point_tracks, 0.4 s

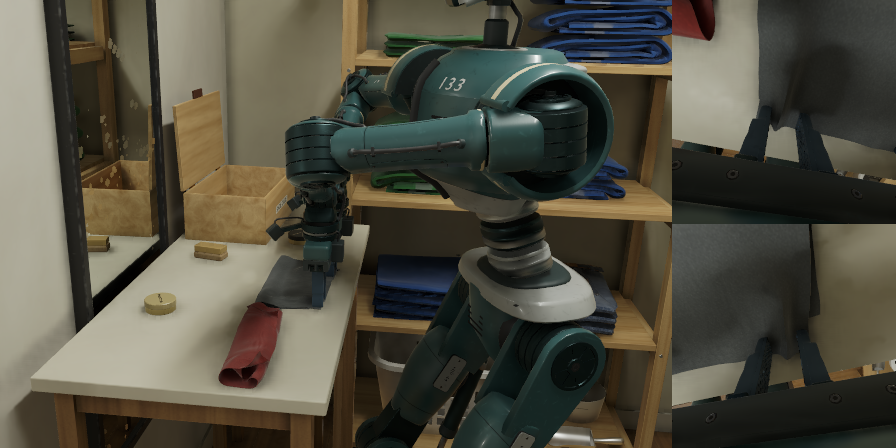R -11 92 1471, -2 95 31, 15 -30 94, 28. L -32 138 1321, -2 95 30, 10 -30 95, 27. Base. Camera 542, 2 -95 -30
0: (330.8, 212.2, 1.434)
1: (327.8, 270.6, 1.448)
2: (331.4, 262.4, 1.493)
10: (318.8, 236.0, 1.285)
11: (319.4, 290.9, 1.343)
12: (316.4, 300.8, 1.298)
base: (0.000, 0.000, 0.000)

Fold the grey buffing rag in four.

0: (330.1, 214.1, 1.432)
1: (327.8, 271.7, 1.450)
2: (330.8, 264.8, 1.488)
10: (318.4, 237.0, 1.289)
11: (319.4, 292.4, 1.344)
12: (316.8, 300.9, 1.306)
